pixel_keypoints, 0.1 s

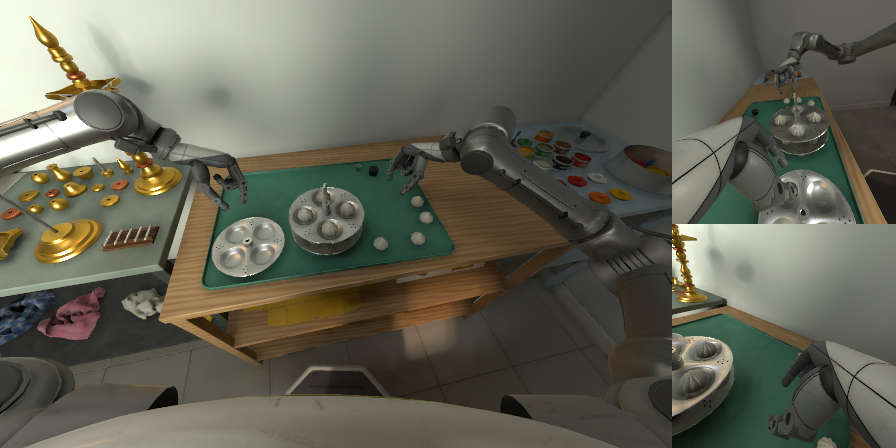R 166 -112 614, -38 70 61, -39 -71 58, 27, tips 14 21 134, 16 80 135, 7 47 80, -11 44 72. L -238 -53 518, 22 84 49, -84 42 -34, 12, tips 15 -31 134, 16 -70 135, 7 -47 80, -11 -43 71. Camera 537, 0 -63 -77

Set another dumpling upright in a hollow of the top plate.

R599386560578450551567433556t500500500i500500500m500500500r500500499 L374412571390488561407478566t499507500i499493500m500500500r500500500
